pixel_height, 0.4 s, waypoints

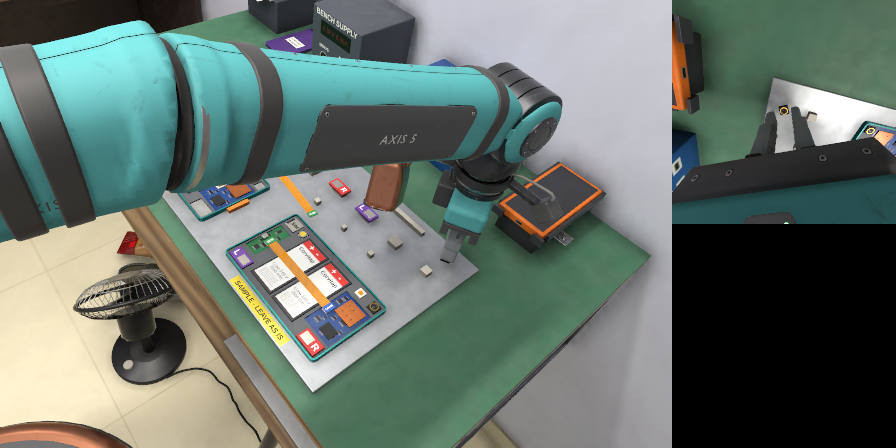R 207 521 426, 0 100 0, -40 0 -92, 22. Camera 561, 6 75 66, 100 -8 0

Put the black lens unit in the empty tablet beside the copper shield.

R448252022
